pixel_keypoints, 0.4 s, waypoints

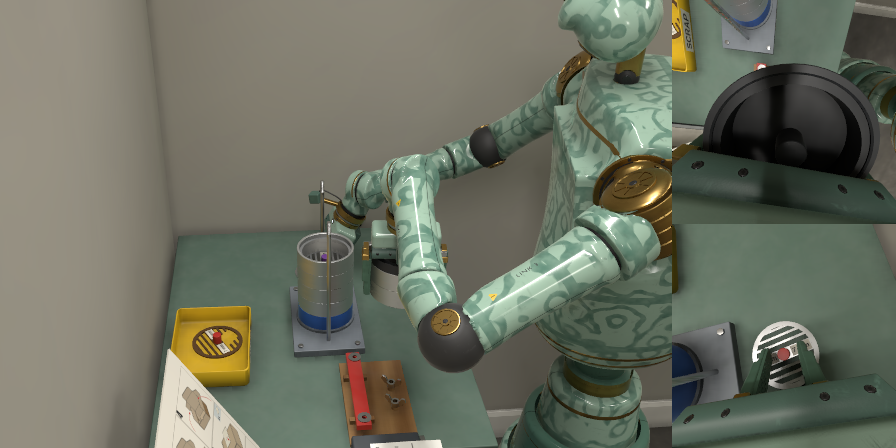R -40 84 1825, -51 76 41, -8 -51 85, 36. L 113 107 1377, -1 84 55, 100 2 -1, 109. Base. Camera 1043, 1 -86 -52

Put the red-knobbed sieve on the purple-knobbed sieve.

R508501503482571503481551503 L569503499600591499530590499 B500500500
